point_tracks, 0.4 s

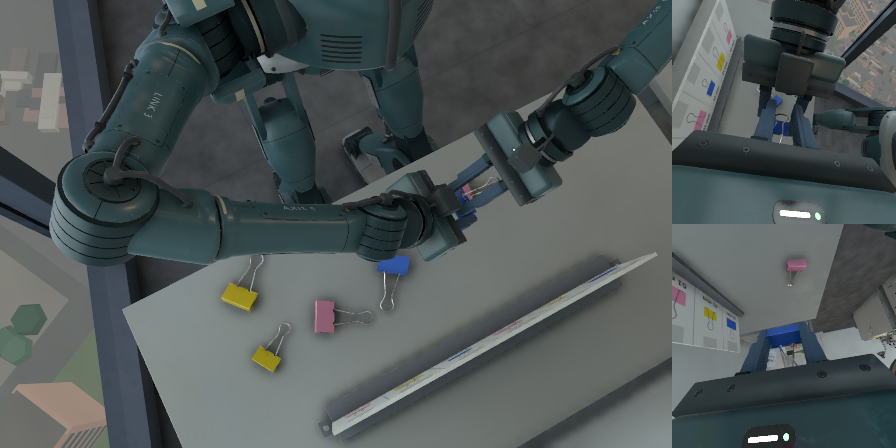R 177 -26 851, 62 -15 77, -47 -86 21, 40. L 168 -36 796, -62 49 61, -47 -86 22, 22. Base. Camera 1003, 1 -24 -97
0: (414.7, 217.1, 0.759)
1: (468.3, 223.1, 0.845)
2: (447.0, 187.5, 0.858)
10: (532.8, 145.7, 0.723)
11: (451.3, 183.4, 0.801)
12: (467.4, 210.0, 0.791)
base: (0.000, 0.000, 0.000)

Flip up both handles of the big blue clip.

0: (414.9, 217.4, 0.759)
1: (461.2, 211.3, 0.849)
2: (453.8, 199.0, 0.854)
10: (534.0, 145.4, 0.723)
11: (449.1, 177.5, 0.803)
12: (471.9, 215.5, 0.789)
